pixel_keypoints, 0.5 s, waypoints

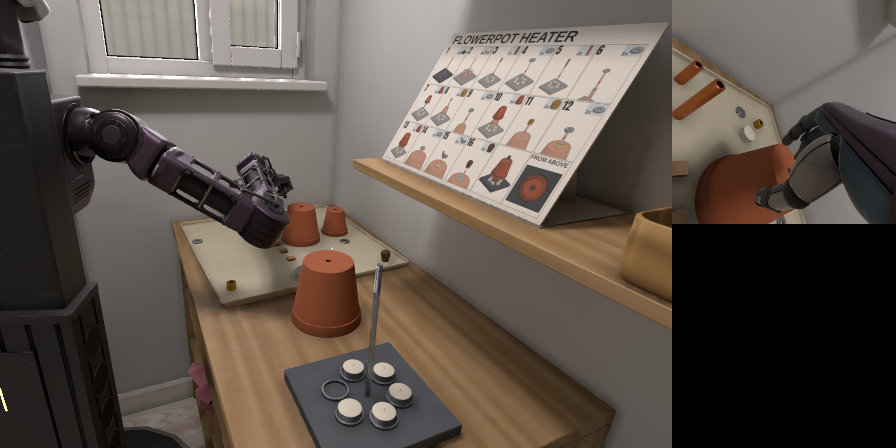R -164 -68 1246, 27 78 57, 19 -62 76, 35, tips 12 7 105, 12 72 105, 5 37 62, -8 34 55, -18 33 50. Base. Camera 1319, 5 -93 -37

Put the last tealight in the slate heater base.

R428414588442469575442455582t500500500i500499500m500500499r500500500l500500500 B500500500
